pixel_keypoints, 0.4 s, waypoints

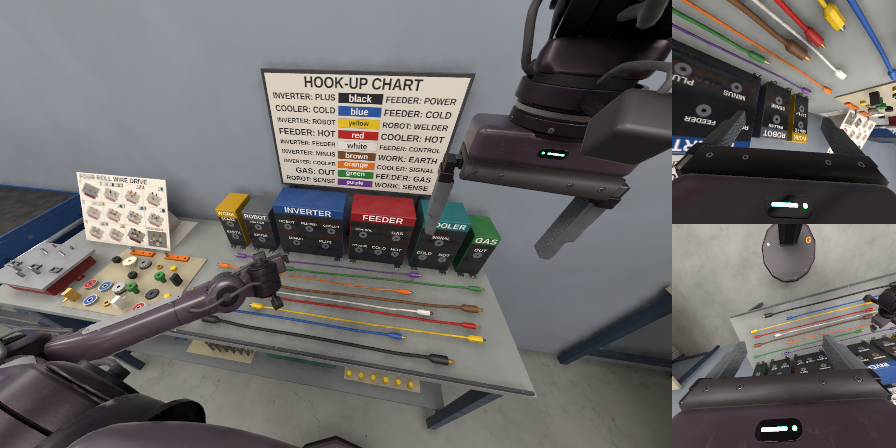R 175 11 260, 0 75 66, -95 -21 24, 110. L -224 121 691, -31 0 95, -91 30 -30, 110. Base. Camera 1608, 0 -75 -66

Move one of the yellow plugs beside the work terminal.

R714352499 L429577470399603426436559478 B500500500
